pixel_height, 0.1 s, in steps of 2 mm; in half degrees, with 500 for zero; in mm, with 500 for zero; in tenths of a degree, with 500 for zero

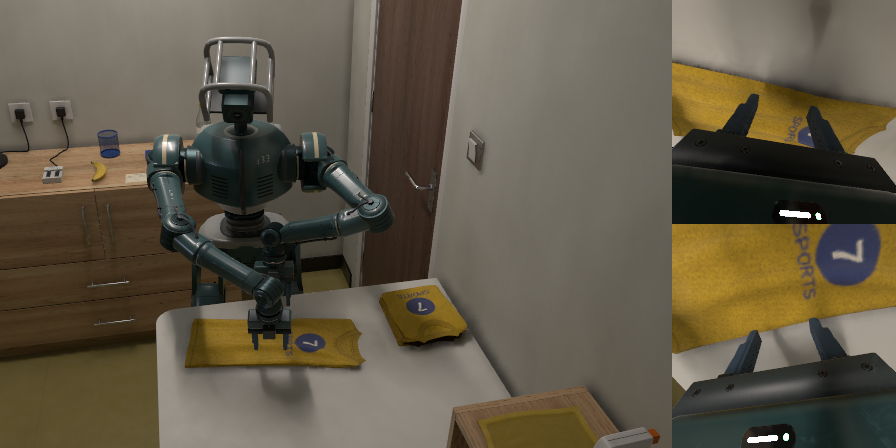R -135 1222 1403, -1 98 19, 100 0 3, 66. L -139 1224 1594, 2 98 -19, 100 -1 5, 66. Base. Camera 2077, 2 51 86, 100 -3 0

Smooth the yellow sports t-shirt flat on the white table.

R266344427500502500500 L272301426500502500500 B500500508
